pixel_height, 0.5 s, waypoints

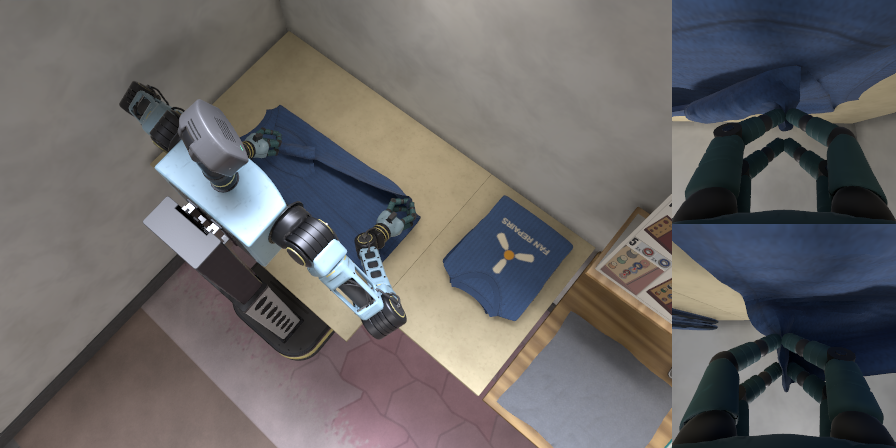R 79 1626 622, 60 38 71, -76 0 65, 0, tips 18 -9 128, 19 5 127, -19 9 128, -19 -8 128. L -359 1623 887, 51 63 59, -76 0 65, 0, tips 19 9 129, 19 -6 128, -19 -5 128, -19 5 129. Base. Camera 1700, -9 94 33, 100 9 0

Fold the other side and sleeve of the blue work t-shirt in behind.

R410202075497500503500t500523486i500467474m500464472r500536472 L283120126495500504500t500489495i500515491m500516492r500484492 B500500500
